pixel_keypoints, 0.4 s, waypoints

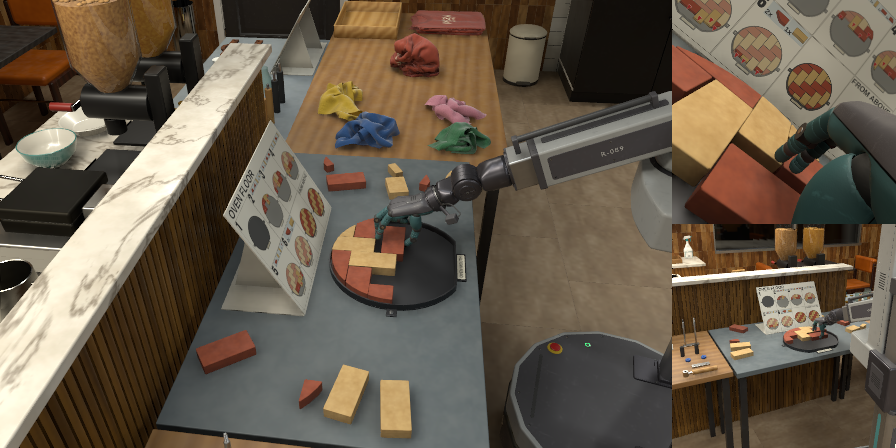R 142 33 1486, -26 76 60, -96 -29 -5, 61, tips 15 9 122, 24 85 123, 6 85 123, -8 31 75, -18 32 66. Base. Camera 1745, -2 -81 -59

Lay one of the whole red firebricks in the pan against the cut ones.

R564461501563524501535511501t499500500i500500500m500500500r500500501l500500504 B500500500
